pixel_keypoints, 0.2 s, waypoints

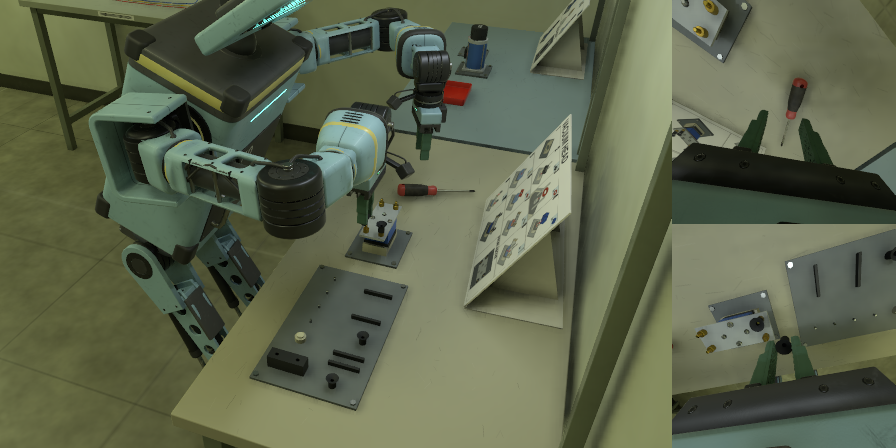R 59 -20 1277, -1 81 58, -36 54 -76, 21. L 209 -179 1500, -1 82 57, -8 -57 82, 44. Base. Camera 856, 1 -82 -57

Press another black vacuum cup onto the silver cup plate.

R542390529542460522538468534 L590319501582379500587398500 B500500500
